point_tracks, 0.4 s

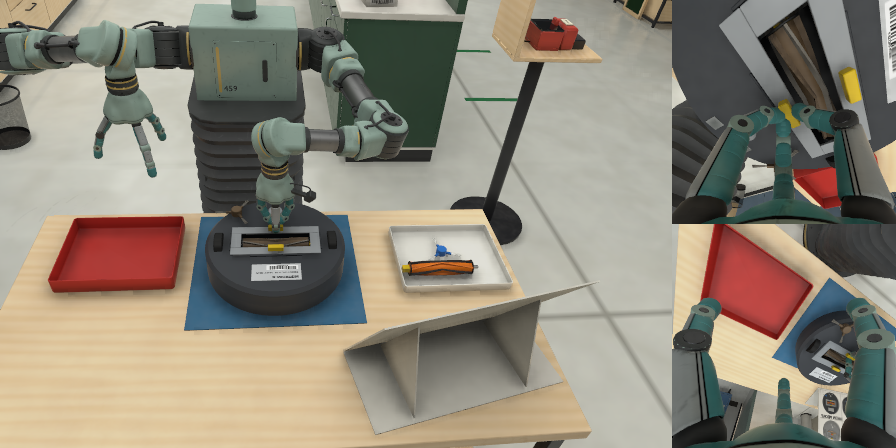R -433 -156 1129, -6 76 65, 99 -2 12, 142, tips 0 -82 147, 71 41 147, -71 41 147. L -145 -2 1246, -6 76 65, 10 65 -75, 4, tips 0 18 145, 5 -4 146, -5 -4 146. Base. Camera 1720, 6 -76 -65
0: (125.6, 101.6, 1.051)
1: (97.7, 151.8, 1.119)
2: (174.9, 151.3, 1.139)
3: (0.000, -0.082, 0.147)
4: (0.071, 0.041, 0.147)
5: (-0.071, 0.041, 0.147)
10: (274.1, 182.1, 1.168)
11: (275.0, 225.6, 1.237)
12: (274.9, 219.1, 1.255)
13: (0.000, 0.018, 0.145)
14: (0.005, -0.004, 0.146)
15: (-0.005, -0.004, 0.146)
base: (0.000, 0.000, 0.000)

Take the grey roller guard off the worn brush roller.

0: (125.7, 101.4, 1.051)
1: (97.8, 151.6, 1.119)
2: (175.0, 151.2, 1.139)
10: (274.0, 175.4, 1.157)
11: (275.0, 223.9, 1.215)
12: (274.7, 209.2, 1.256)
13: (0.000, -0.011, 0.127)
14: (-0.028, 0.016, 0.112)
15: (0.029, 0.017, 0.112)
